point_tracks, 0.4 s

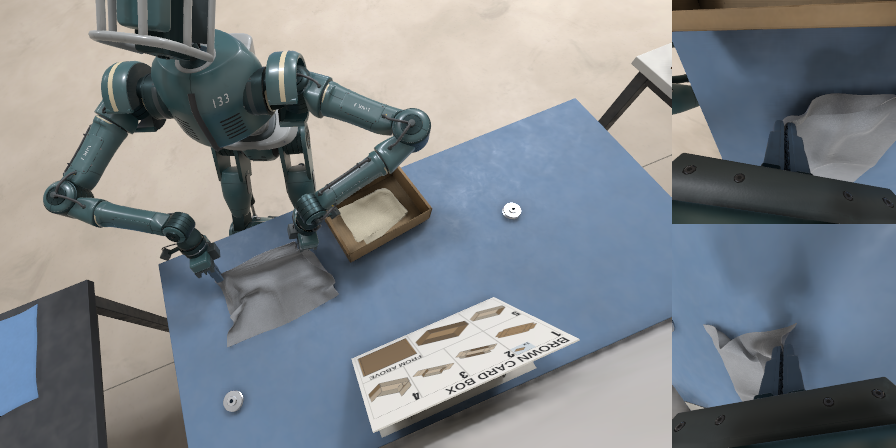R -341 153 1016, 24 70 67, -31 -60 74, 2. L -104 57 1030, -21 45 87, 25 88 -39, 3. Base. Camera 1776, -11 -42 -90
0: (196.3, 249.1, 0.935)
1: (217.7, 278.6, 1.008)
2: (217.2, 273.2, 1.024)
10: (305.1, 224.4, 0.925)
11: (300.6, 246.0, 1.025)
12: (299.0, 239.0, 1.034)
base: (0.000, 0.000, 0.000)

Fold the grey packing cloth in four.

0: (196.7, 240.6, 0.966)
1: (217.4, 270.1, 1.038)
2: (216.9, 264.5, 1.055)
10: (299.4, 219.0, 0.950)
11: (297.9, 238.8, 1.055)
12: (296.2, 231.5, 1.063)
